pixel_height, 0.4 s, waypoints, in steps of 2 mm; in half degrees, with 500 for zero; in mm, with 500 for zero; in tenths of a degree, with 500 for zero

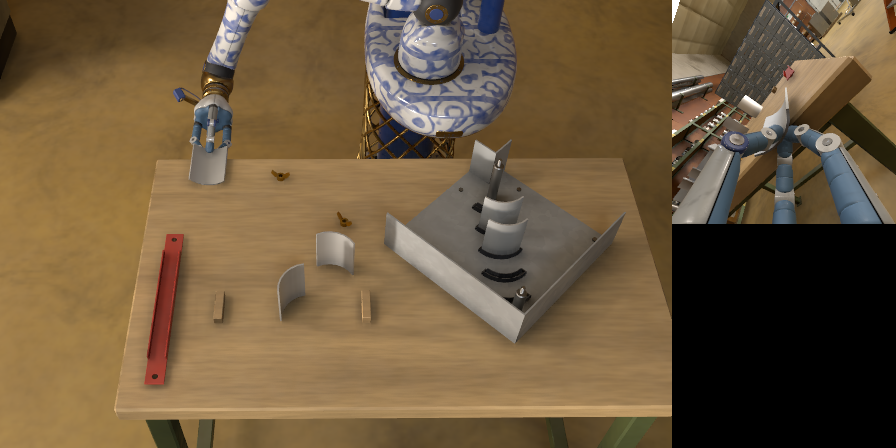R -265 1281 1204, 1 1 -100, -15 99 1, 0, tips 0 -9 146, 6 4 146, -5 4 146. Base. Camera 2141, 0 79 62, 100 -1 0

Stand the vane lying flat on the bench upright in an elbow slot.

R206134455522500501514t500519489i480487484m520486484 B500500500
